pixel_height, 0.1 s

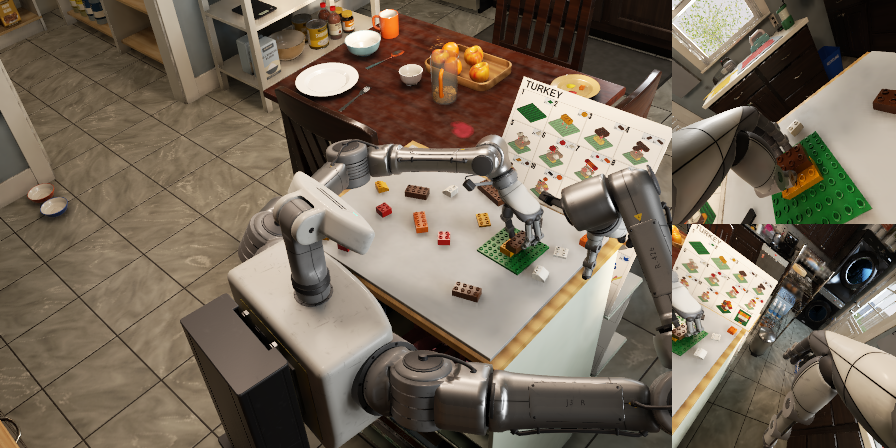R 399 975 926, 0 100 0, 80 0 60, 104, tips 9 -10 133, 25 112 135, 7 113 135, -11 113 131. L 317 1229 1245, 1 100 -2, -66 2 75, 26, tips 15 -29 134, 25 -70 136, 7 -71 135, -11 -46 60. Base. Camera 1291, -8 67 74, 99 11 0

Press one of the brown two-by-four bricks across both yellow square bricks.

R605254316500500500500 L518240054500500500485t502472490i498514495m499514495r500501500 B500500500
